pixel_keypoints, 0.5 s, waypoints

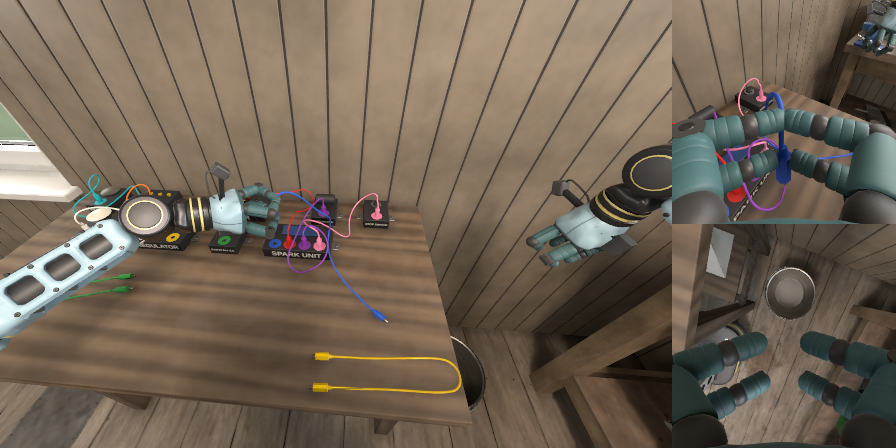R 413 64 493, -5 61 79, 97 -18 19, 22, tips 19 -19 109, 19 19 109, -19 19 109, -19 -19 109. L -103 -35 505, 88 -12 47, 45 55 -70, 0, tips 19 5 107, 19 -5 107, -19 -11 107, -19 11 106. Base. Camera 528, 0 -74 -68

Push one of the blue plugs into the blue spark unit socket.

R763490500699552499718544501t500500500i500500500m500500500r500500500 L393512750444497726442491719t500486487i500520477m500520480r500479480 B500500500
